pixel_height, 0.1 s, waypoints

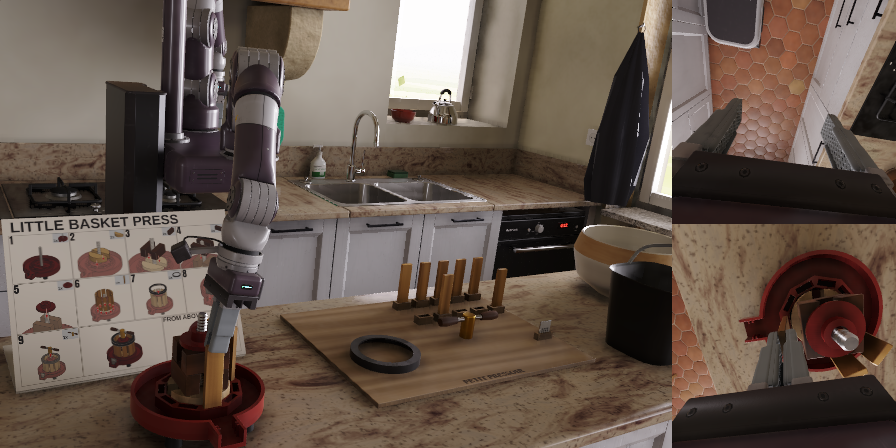R -139 461 968, -17 98 -11, -51 1 86, 8. L -357 270 2090, 0 100 0, -50 0 87, 94. Base. Camera 623, 2 26 97, 100 -10 0

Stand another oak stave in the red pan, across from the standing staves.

R216347153501500501492 L209120354500500500500 B500500500
